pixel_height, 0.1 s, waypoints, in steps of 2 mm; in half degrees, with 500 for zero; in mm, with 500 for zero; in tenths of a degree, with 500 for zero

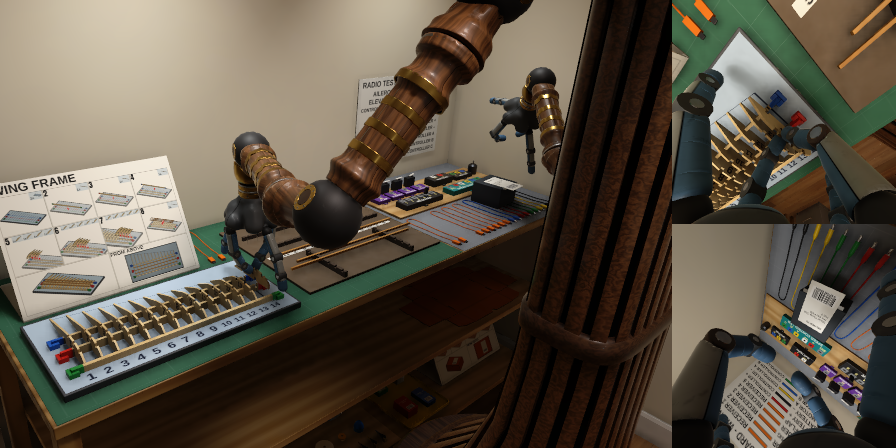R 609 475 1873, -1 77 64, -94 22 -27, 37, tips 0 -29 163, 146 0 157, 0 28 163, -146 0 158. L -164 645 1199, 0 100 0, 73 0 68, 0, tips 0 8 178, 116 0 177, 0 -8 178, -116 0 177. Base. Camera 1483, 2 40 92, 100 -5 0

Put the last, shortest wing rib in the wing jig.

R509136504500500501499i500500500m500500500r500500500 L251271411496503503500t500471477i500500500m500541463r500500500 B500499500
